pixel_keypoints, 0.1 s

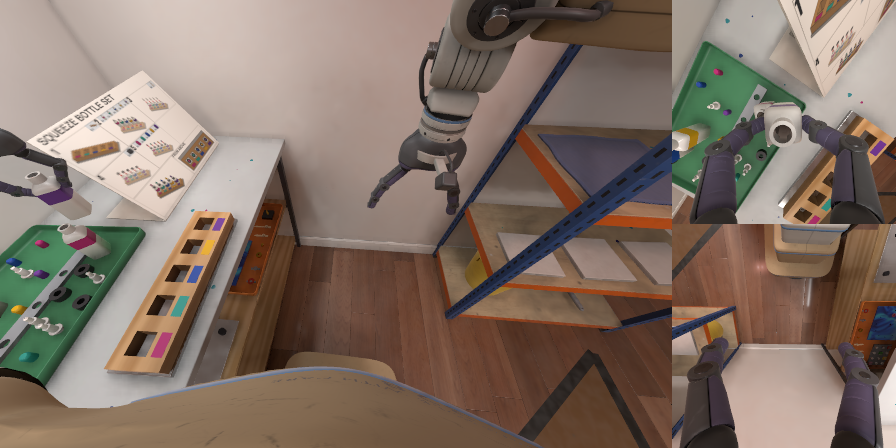R 142 -36 423, 0 62 79, -99 -8 7, 126, tips 0 -74 146, 0 74 147. L -606 -79 471, -14 44 89, 84 -42 34, 35, tips 0 25 146, 0 -26 146. Base. Camera 1379, 0 -61 -79

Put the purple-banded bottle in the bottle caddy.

R595387500613475500535466500i500500500 L190390550263445532241453551t500484494i500525491 B500500500
